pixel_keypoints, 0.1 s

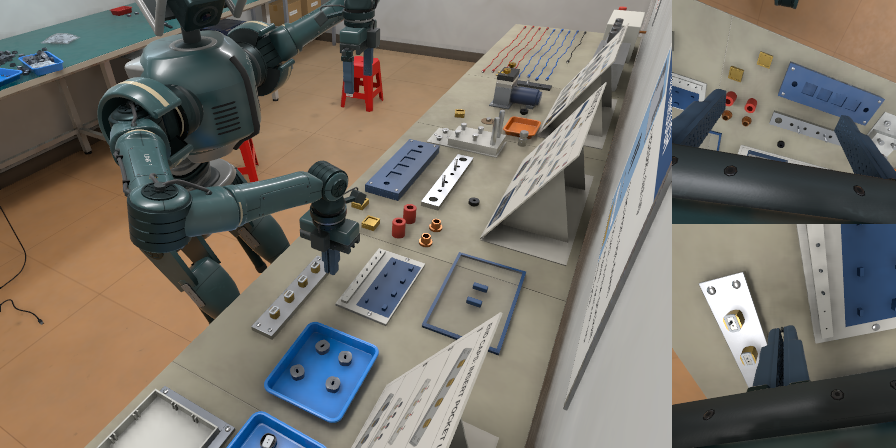R -9 89 989, 3 80 60, 86 28 -42, 3. L 53 -337 1113, 3 80 60, 39 -56 73, 110. Base. Camera 725, -3 -80 -60

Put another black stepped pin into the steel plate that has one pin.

R478483519475549519486555517 L522202500
